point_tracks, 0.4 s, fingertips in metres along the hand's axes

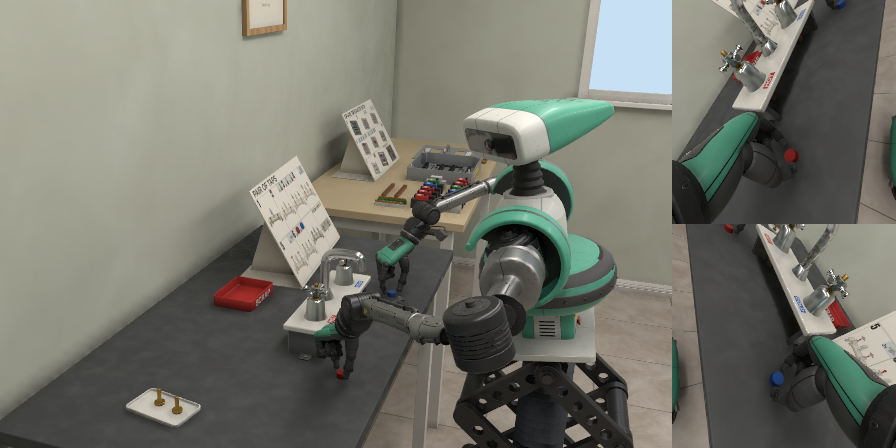R 150 173 1927, -2 94 33, -89 13 -43, 17, tips 15 24 125, 15 67 125, 6 45 65, -10 41 58, -22 41 53. L 11 306 1531, -2 94 33, 46 30 -83, 16, tips 15 -25 124, 15 -68 125, 6 -45 64, -10 -42 58, -22 -40 52. Base. Camera 812, 2 -94 -33
0: (393.1, 245.6, 1.888)
1: (396.8, 286.3, 1.935)
2: (385.0, 288.6, 1.919)
3 thumb: (0.015, 0.024, 0.125)
4 index: (0.015, 0.067, 0.125)
5 middle: (0.006, 0.045, 0.065)
6 ring: (-0.010, 0.041, 0.058)
7 little: (-0.022, 0.041, 0.053)
10: (341.5, 316.0, 1.491)
11: (344.2, 370.8, 1.515)
12: (336.3, 362.8, 1.546)
13 thumb: (0.015, -0.025, 0.124)
14 index: (0.015, -0.068, 0.125)
15 middle: (0.006, -0.045, 0.064)
16 ring: (-0.010, -0.042, 0.058)
17 little: (-0.022, -0.040, 0.052)
base: (0.000, 0.000, 0.000)

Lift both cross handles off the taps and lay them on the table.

0: (386.9, 219.8, 1.852)
1: (391.8, 261.7, 1.900)
2: (377.7, 264.2, 1.881)
3 thumb: (0.015, 0.020, 0.125)
4 index: (0.015, 0.072, 0.125)
5 middle: (0.006, 0.044, 0.073)
6 ring: (-0.010, 0.041, 0.063)
7 little: (-0.021, 0.039, 0.057)
10: (338.9, 279.9, 1.482)
11: (342.3, 336.2, 1.504)
12: (333.1, 327.8, 1.539)
13 thumb: (0.015, -0.020, 0.124)
14 index: (0.015, -0.072, 0.125)
15 middle: (0.006, -0.043, 0.074)
16 ring: (-0.010, -0.041, 0.063)
17 little: (-0.021, -0.040, 0.057)
